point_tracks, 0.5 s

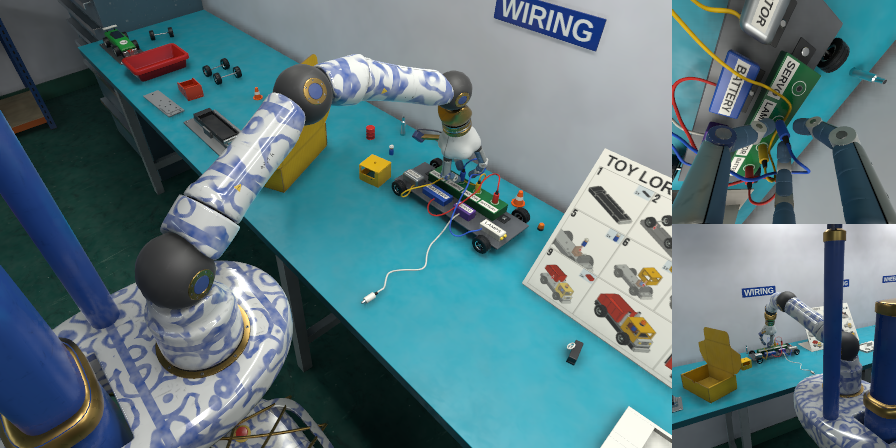R 298 -122 1139, 28 55 79, 73 -65 19, 24, tips 0 -20 146, 17 10 146, -17 10 147. Base. Camera 790, -5 -72 -69
0: (457.4, 136.0, 1.044)
1: (455.3, 177.1, 1.135)
2: (468.2, 165.1, 1.143)
3: (0.000, -0.020, 0.146)
4: (0.017, 0.010, 0.146)
5: (-0.017, 0.010, 0.147)
base: (0.000, 0.000, 0.000)

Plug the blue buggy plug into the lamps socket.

0: (457.3, 136.0, 1.045)
1: (457.5, 175.0, 1.136)
2: (466.0, 167.1, 1.142)
3: (0.000, -0.013, 0.146)
4: (0.011, 0.006, 0.147)
5: (-0.009, 0.006, 0.146)
